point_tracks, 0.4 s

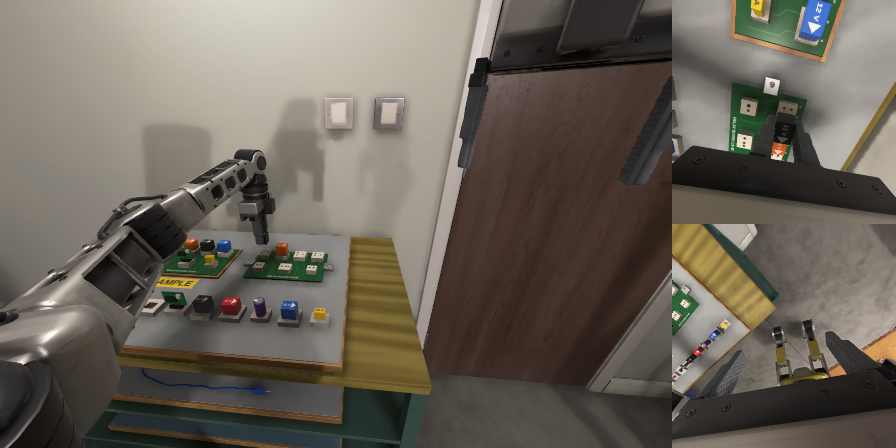R 188 -58 214, 0 91 42, 83 23 -50, 110. L -210 38 660, 0 91 41, 8 -41 91, 23. Base. Camera 404, 0 -91 -42
0: (600.7, -14.3, 0.164)
1: (460.7, 154.0, 0.247)
2: (644.7, 167.5, 0.182)
10: (254.8, 195.7, 0.611)
11: (263.7, 232.9, 0.680)
12: (258.0, 239.9, 0.641)
base: (0.000, 0.000, 0.000)

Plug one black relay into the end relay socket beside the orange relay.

0: (600.7, -14.9, 0.164)
1: (460.4, 153.8, 0.246)
2: (644.7, 167.3, 0.181)
10: (256.2, 199.9, 0.618)
11: (263.6, 237.9, 0.678)
12: (261.0, 241.3, 0.660)
